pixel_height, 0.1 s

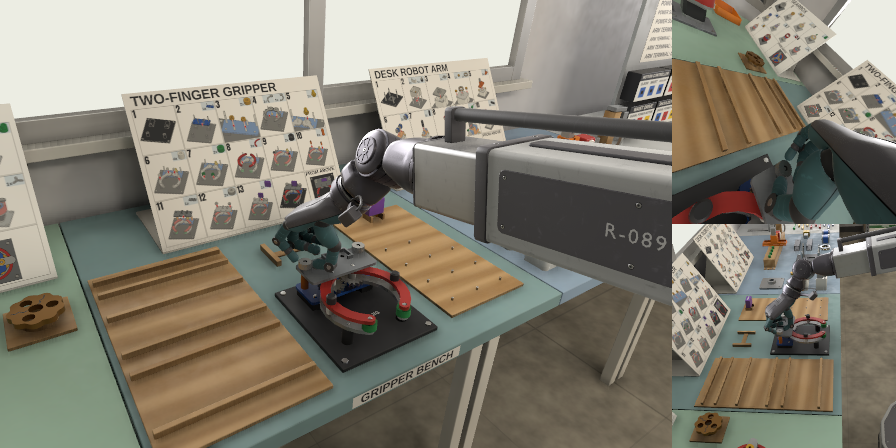R -27 448 678, 0 100 0, -91 0 42, 10, tips 17 28 104, 18 68 106, 6 36 86, -9 31 78, -18 32 70. Base. Camera 510, 2 48 88, 100 -5 0

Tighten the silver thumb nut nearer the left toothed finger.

R305265063500500500494t500504500i500495499m500501500r500500500l500500500 B500500500
